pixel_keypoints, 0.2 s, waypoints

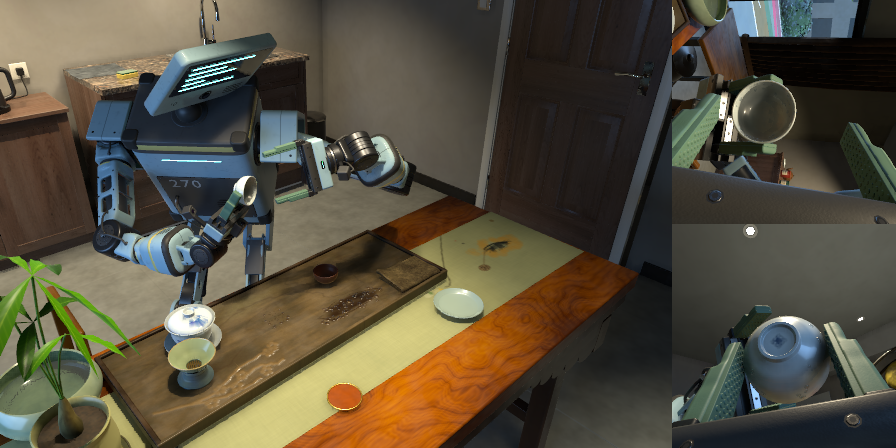R -205 -75 1171, 50 -66 -55, -32 45 -83, 62. L -134 -103 1159, -91 31 -26, -23 -92 -31, 96. Camera 799, 0 -88 -48

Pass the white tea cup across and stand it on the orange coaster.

R386498496409430492394449499 L483412500427393497437468504
